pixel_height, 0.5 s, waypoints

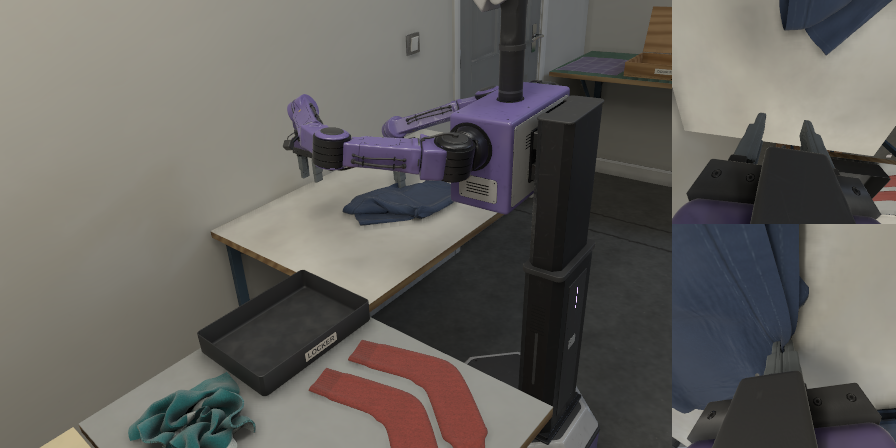R 150 885 1970, 4 100 -4, -66 6 75, 4. L -145 698 1677, 0 100 0, 70 0 -71, 50. Base. Camera 900, -5 46 89, 100 10 0

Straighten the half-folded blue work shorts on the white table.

R404129196484501529496 L311175202 B500500500
